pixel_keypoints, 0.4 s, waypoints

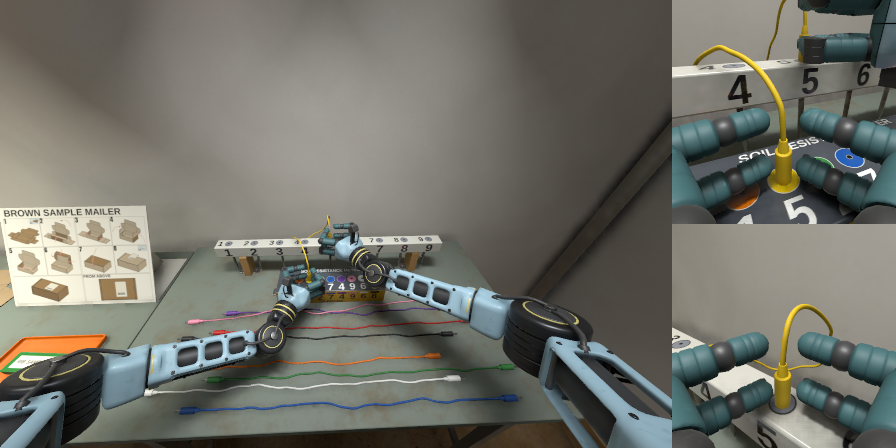R -23 21 701, -60 -48 64, 80 -36 48, 16, tips 19 -17 109, 19 16 109, -19 16 109, -19 -16 109. L -76 135 667, 34 -57 75, 94 21 -27, 17, tips 19 17 109, 19 -16 109, -19 -16 109, -19 16 109. Base. Camera 1394, 0 -81 -59

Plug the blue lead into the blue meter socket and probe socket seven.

R551519326507515340515505354t500500500i500500500m500501500r500499500 L415588308463561311457552325t500500500i500499500m500499500r500501500 B500500500
